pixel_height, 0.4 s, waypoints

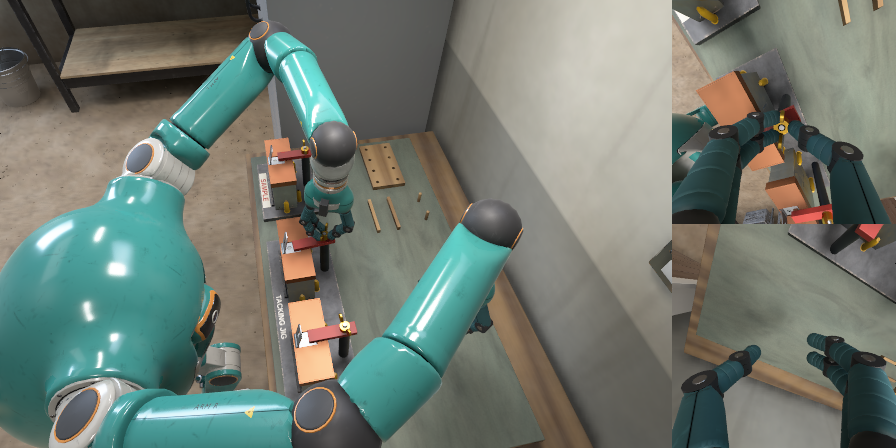R 197 660 330, 0 100 1, -65 -1 76, 51, tips 0 -35 146, 12 33 147, -12 33 147. L -12 696 522, -6 100 1, 96 6 -26, 6, tips 0 13 145, 12 -10 146, -12 -11 146. Base. Camera 854, 1 79 61, 100 -1 0

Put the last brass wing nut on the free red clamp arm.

R449311194500500500499t500500500i500501500m500501500 L325231159500556499494t500499500i500500500m500501499 B500500500
